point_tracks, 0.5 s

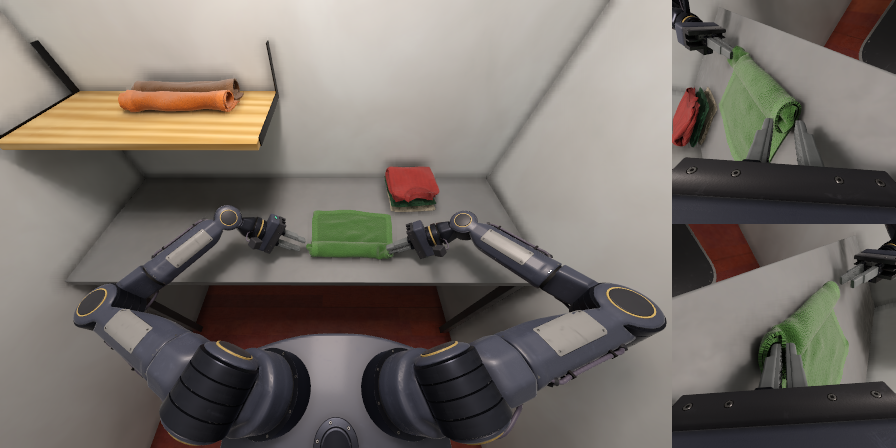R 181 81 735, -83 34 44, -51 -77 -37, 5. L -120 64 725, 81 36 47, -54 78 33, 25. Base. Head 0 52. Camera 1468, 0 -61 -79
0: (427.1, 236.2, 0.682)
1: (391.7, 250.5, 0.740)
2: (388.5, 245.0, 0.730)
10: (262.3, 230.0, 0.669)
11: (294.5, 247.9, 0.733)
12: (301.2, 237.7, 0.718)
base: (0.000, 0.000, 0.000)
head: (0.000, 0.908)

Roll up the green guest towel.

0: (427.0, 236.2, 0.683)
1: (391.3, 250.0, 0.739)
2: (388.8, 245.5, 0.732)
10: (264.8, 229.9, 0.672)
11: (296.7, 246.8, 0.739)
12: (303.5, 238.5, 0.716)
head: (0.002, 0.906)
